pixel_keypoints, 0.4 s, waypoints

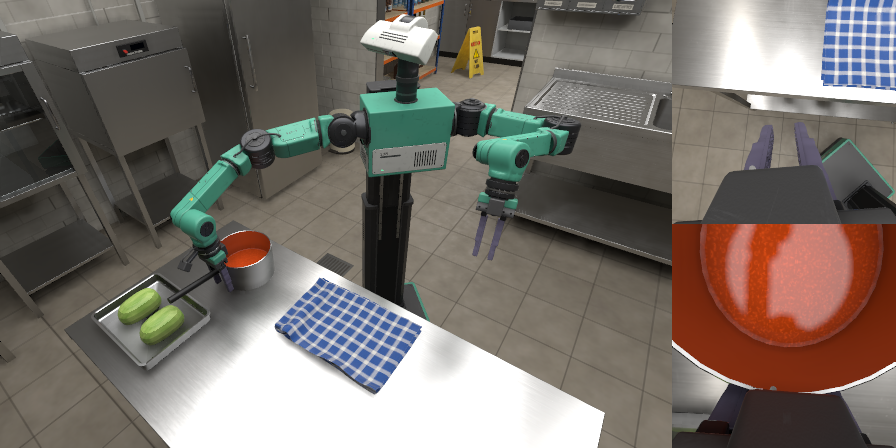R -330 175 1116, 9 75 65, 79 35 -51, 45. L 349 68 899, -15 95 26, -89 -25 38, 22. Camera 831, -4 -79 -61

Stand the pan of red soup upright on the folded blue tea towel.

R375544502381580502395594502
